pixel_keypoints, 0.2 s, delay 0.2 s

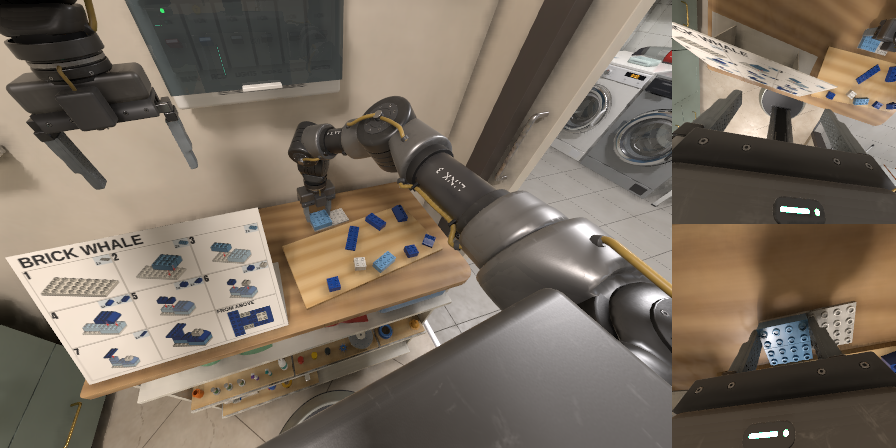R -62 -31 807, 0 67 74, 91 -31 28, 62. L -274 -80 340, 0 67 74, 91 -30 27, 110. Head -24 48. Camera 600, 0 -67 -74

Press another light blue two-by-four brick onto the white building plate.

R479444500468491498493479502 L246274512359400508259431508
